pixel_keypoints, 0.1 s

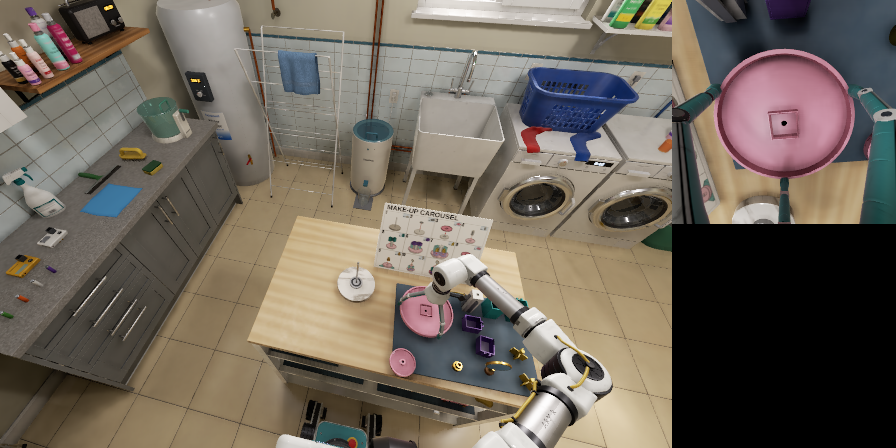R 351 337 1099, 1 63 78, -72 55 -43, 175, tips 0 -103 194, 89 52 194, -89 53 194. Base. Camera 1111, -1 -63 -78

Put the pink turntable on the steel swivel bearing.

R598594456603591461574643458t500534509i457473510m543472510 B500500500
